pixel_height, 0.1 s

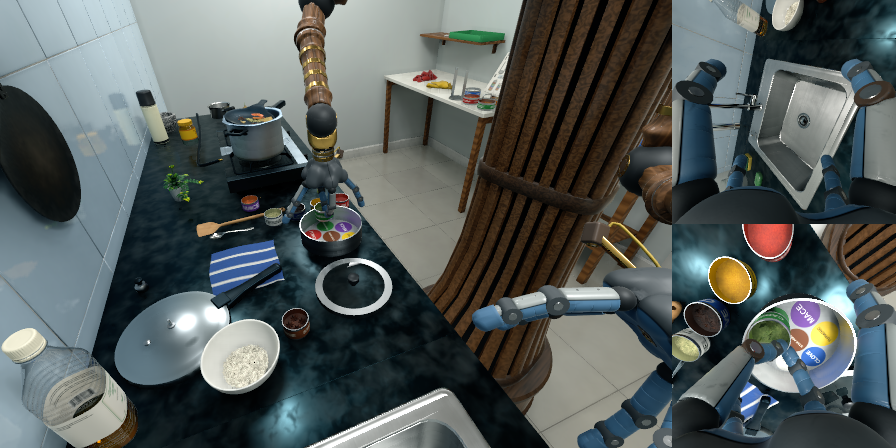R -49 540 814, -1 100 3, 35 3 -93, 0, tips 0 -6 178, 115 0 177, 0 8 178, -129 0 171. L 219 360 181, -77 63 -9, 10 26 96, 195, tips 0 110 179, 110 0 179, 0 -110 179, -110 0 179. Base. Camera 619, -2 59 81, 100 4 0

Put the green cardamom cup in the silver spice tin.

R326215061500500500500t500525482i501500500m500464470r500500500 L543383259 B500500500
